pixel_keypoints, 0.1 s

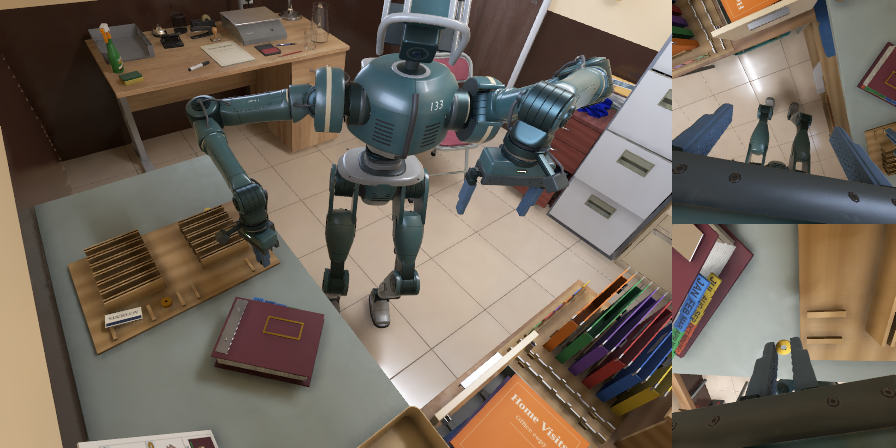R -196 96 1004, 2 73 68, -72 -46 52, 16. L 295 -31 706, -8 68 73, -100 -3 -8, 110. Base. Camera 889, 8 -68 -73

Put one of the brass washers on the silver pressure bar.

R409524450421579454414570451 L681397500
